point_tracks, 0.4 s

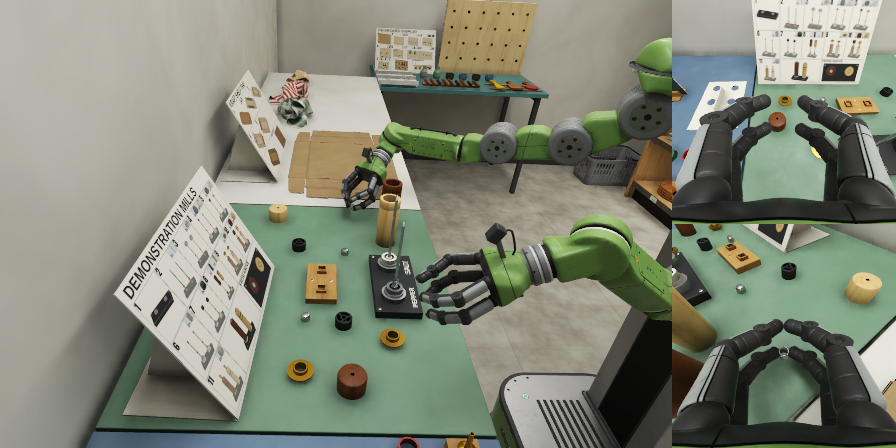R 44 -65 1296, -53 79 -31, -80 -34 49, 0, tips 18 -8 146, 18 8 145, -18 12 147, -18 -13 147. L 149 112 717, -91 31 26, 6 -52 85, 28, tips 18 22 147, 18 -22 146, -18 -22 147, -18 22 146. Base. Camera 1480, 5 -85 -52
0: (371.5, 169.1, 1.334)
1: (353.2, 201.5, 1.291)
2: (347.5, 199.3, 1.301)
3: (0.018, -0.008, 0.146)
4: (0.018, 0.008, 0.145)
5: (-0.018, 0.012, 0.147)
6: (-0.018, -0.013, 0.147)
10: (505.4, 272.2, 0.686)
11: (427.3, 284.1, 0.738)
12: (430.9, 304.0, 0.697)
13: (0.018, 0.022, 0.147)
14: (0.018, -0.022, 0.146)
15: (-0.018, -0.022, 0.147)
16: (-0.018, 0.022, 0.146)
base: (0.000, 0.000, 0.000)

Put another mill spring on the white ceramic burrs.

0: (356.1, 156.1, 1.255)
1: (330.2, 187.9, 1.222)
2: (324.6, 184.7, 1.236)
3: (0.018, -0.010, 0.147)
4: (0.018, 0.010, 0.146)
5: (-0.018, 0.009, 0.146)
6: (-0.018, -0.008, 0.147)
10: (505.3, 272.8, 0.686)
11: (427.1, 284.8, 0.737)
12: (430.7, 304.5, 0.697)
14: (0.018, -0.021, 0.147)
